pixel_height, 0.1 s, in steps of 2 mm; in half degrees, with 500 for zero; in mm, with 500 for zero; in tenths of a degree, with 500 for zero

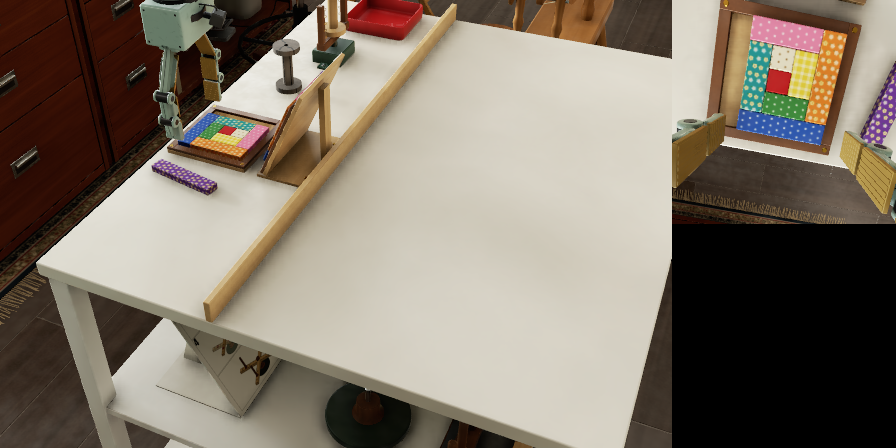R -291 856 1404, 0 100 0, -38 0 -93, 135. Base. Camera 1716, -1 63 78, 100 2 0

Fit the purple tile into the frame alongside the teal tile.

R191112434500482500516 B500500500
